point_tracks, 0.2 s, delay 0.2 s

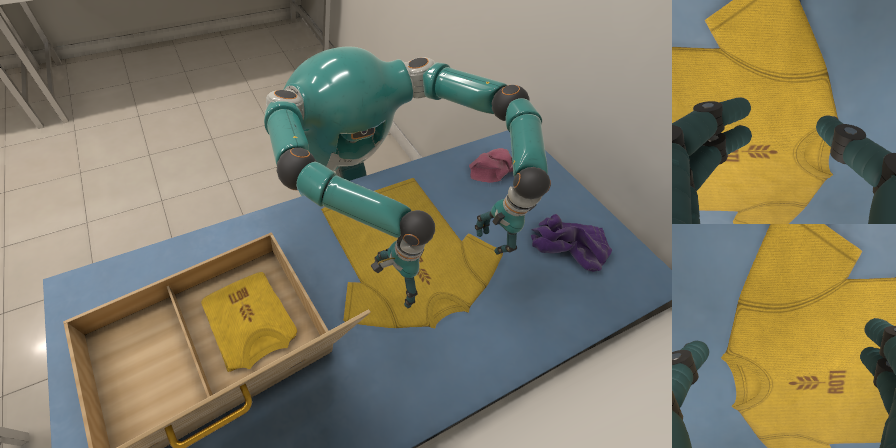R 149 144 975, -7 58 81, -44 -75 50, 114, tips 0 -65 146, 12 66 147, -12 66 147. L 423 44 1053, -6 58 81, 42 76 -51, 48, tips 0 33 145, 12 -32 146, -12 -32 146. Base. Camera 1030, 5 -57 -82
0: (404.0, 255.7, 0.877)
1: (408.0, 302.6, 0.941)
2: (380.6, 258.7, 1.008)
3: (0.000, -0.065, 0.146)
4: (0.012, 0.066, 0.147)
5: (-0.012, 0.066, 0.147)
10: (509.0, 212.9, 0.955)
11: (498.0, 249.1, 1.036)
12: (482.7, 229.8, 1.070)
13: (0.000, 0.033, 0.145)
14: (0.012, -0.032, 0.146)
15: (-0.012, -0.032, 0.146)
base: (0.000, 0.000, 0.000)

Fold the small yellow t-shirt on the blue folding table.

0: (404.2, 264.5, 0.895)
1: (406.0, 306.7, 0.963)
2: (383.1, 269.4, 1.021)
3: (0.000, -0.055, 0.145)
4: (0.012, 0.055, 0.146)
5: (-0.012, 0.055, 0.146)
10: (507.7, 222.0, 0.973)
11: (497.4, 257.4, 1.053)
12: (481.6, 237.3, 1.089)
13: (0.000, 0.034, 0.145)
14: (0.012, -0.034, 0.146)
15: (-0.012, -0.034, 0.146)
